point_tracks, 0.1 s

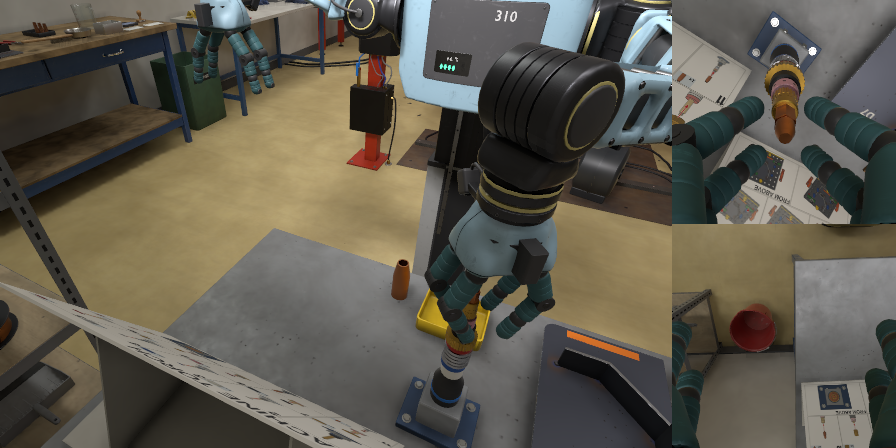R -185 -261 707, 1 81 59, 88 28 -39, 112, tips 19 -66 131, 19 66 131, -19 66 131, -19 -66 131. L 146 93 403, 0 81 59, 99 -8 10, 24, tips 19 20 131, 19 -20 131, -19 -20 131, -19 20 131. Base. Camera 554, 0 -81 -59
0: (220.1, 0.9, 0.636)
1: (204.4, 72.4, 0.732)
2: (261.6, 82.4, 0.681)
3: (0.019, -0.066, 0.131)
4: (0.019, 0.066, 0.131)
5: (-0.019, 0.066, 0.131)
6: (-0.019, -0.066, 0.131)
10: (507.8, 218.4, 0.332)
11: (498.3, 311.6, 0.405)
12: (457.0, 316.0, 0.401)
13: (0.019, 0.020, 0.131)
14: (0.019, -0.020, 0.131)
15: (-0.019, -0.020, 0.131)
16: (-0.019, 0.020, 0.131)
base: (0.000, 0.000, 0.000)

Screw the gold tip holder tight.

0: (220.2, 0.9, 0.636)
1: (204.4, 72.3, 0.732)
2: (261.6, 82.4, 0.681)
10: (507.5, 217.8, 0.332)
11: (493.7, 311.7, 0.405)
12: (461.4, 314.9, 0.402)
13: (0.019, 0.015, 0.131)
14: (0.019, -0.015, 0.131)
15: (-0.019, -0.015, 0.131)
16: (-0.019, 0.016, 0.131)
